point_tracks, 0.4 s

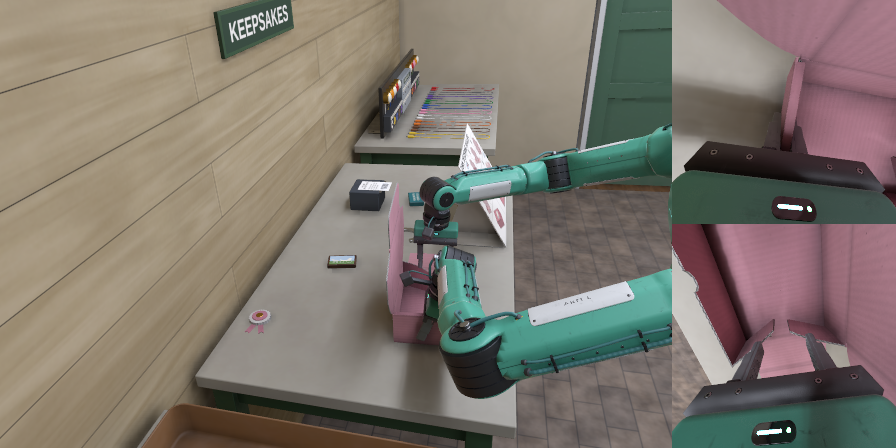R 265 107 1415, 5 88 48, -98 -6 21, 62. L 206 260 1258, -26 82 51, 20 -47 86, 9. Base. Camera 861, -8 -88 -46
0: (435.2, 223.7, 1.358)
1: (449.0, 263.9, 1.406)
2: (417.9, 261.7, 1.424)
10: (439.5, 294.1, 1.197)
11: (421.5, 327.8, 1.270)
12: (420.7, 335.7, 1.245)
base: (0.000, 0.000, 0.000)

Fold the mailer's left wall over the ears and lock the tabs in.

0: (435.7, 227.3, 1.362)
1: (449.1, 267.3, 1.411)
2: (418.1, 264.8, 1.428)
10: (438.5, 305.4, 1.211)
11: (420.8, 338.4, 1.284)
12: (420.1, 345.6, 1.261)
